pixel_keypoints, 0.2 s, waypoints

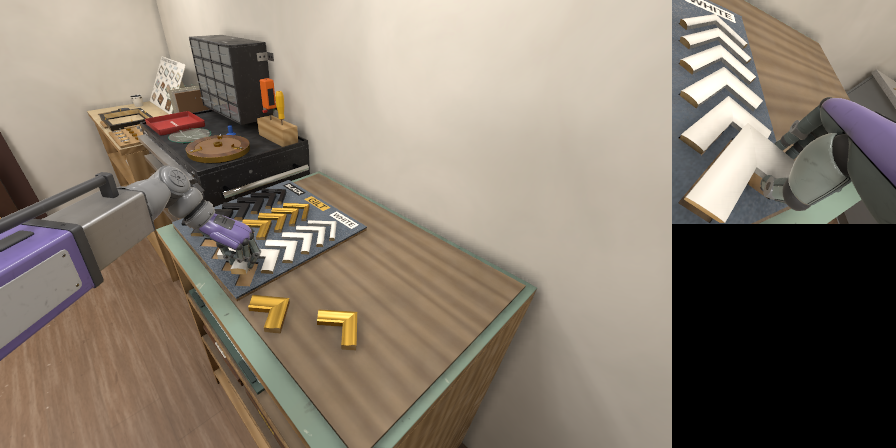R -222 84 778, 0 82 57, 100 0 -1, 30, tips 17 25 124, 22 69 124, 3 69 124, -8 32 78, -19 33 70. Base. Camera 590, 1 -82 -57

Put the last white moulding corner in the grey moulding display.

R397498509400558510414559511t501522494i500488498m500491497r500500500l500500500 B500500500
